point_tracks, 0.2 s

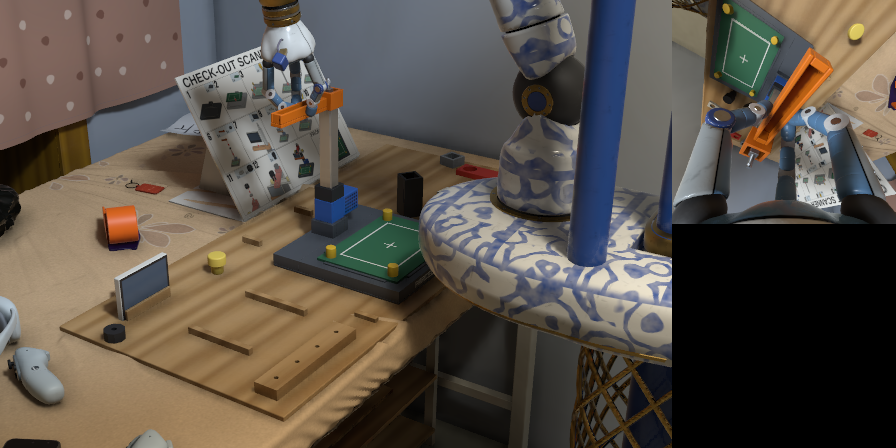R -62 -194 1714, 15 86 49, -82 -17 55, 14, tips 0 -23 146, 6 10 142, -6 10 142. Base. Camera 829, -1 -91 -42
0: (285.3, 37.4, 1.655)
1: (306.0, 107.0, 1.704)
2: (289.4, 104.7, 1.723)
3: (0.000, -0.023, 0.146)
4: (0.006, 0.010, 0.142)
5: (-0.006, 0.010, 0.142)
base: (0.000, 0.000, 0.000)

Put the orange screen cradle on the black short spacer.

0: (288.2, 56.4, 1.673)
1: (302.9, 125.5, 1.723)
2: (293.4, 124.0, 1.734)
3: (0.000, -0.001, 0.136)
4: (-0.005, -0.002, 0.133)
5: (0.005, -0.003, 0.133)
